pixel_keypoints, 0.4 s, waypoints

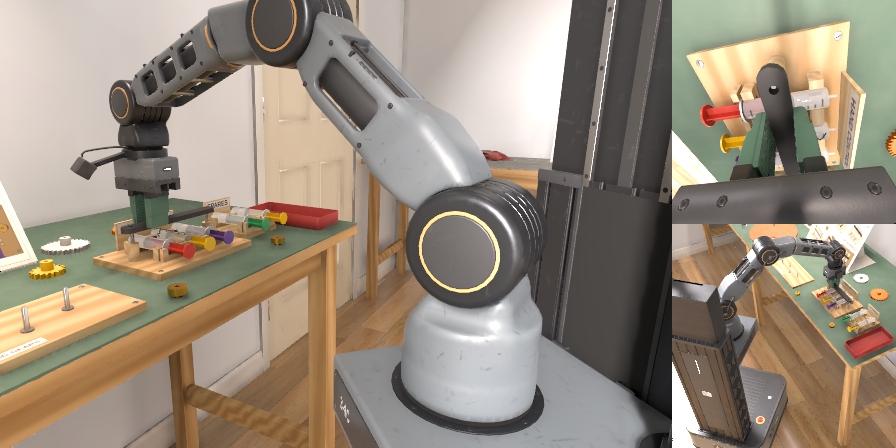R -313 -10 786, -1 97 24, -88 -12 45, 21. Base. Camera 259, 1 -97 -24

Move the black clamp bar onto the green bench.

R316358482326469488317467477 B500500500
